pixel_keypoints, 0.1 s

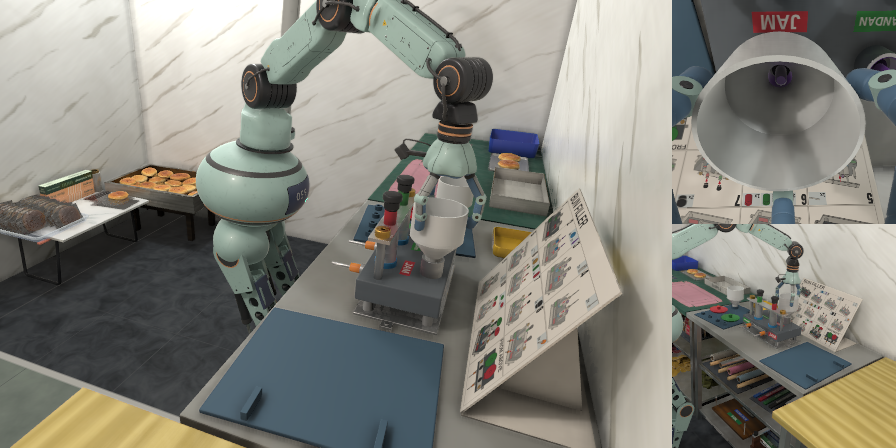R 202 -15 876, -5 90 42, 77 -24 59, 98, tips 0 -61 147, 49 26 147, -47 26 147. Base. Camera 543, 5 -91 -41

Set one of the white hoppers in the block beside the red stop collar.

R613396500585495505620478495t500500500i500500500m500499500 B500500500
